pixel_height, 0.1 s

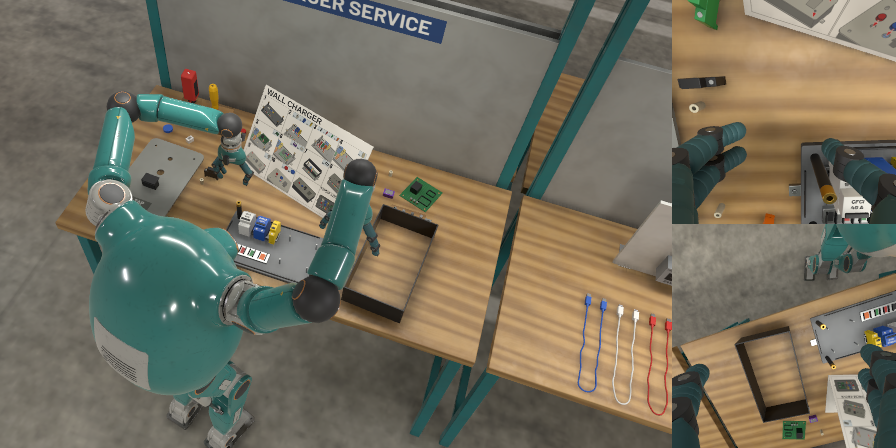R 140 1320 904, 0 100 0, -83 0 55, 126, tips 0 -75 146, 12 74 147, -12 74 147. L -197 1627 1321, 0 100 0, 92 0 -39, 65, tips 0 42 145, 12 -41 147, -12 -41 146. Base. Camera 1737, 6 81 58, 100 -8 0

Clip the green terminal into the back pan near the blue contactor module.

R349235418 L230166107500459500499t500500500i500500500m500499500 B500500500
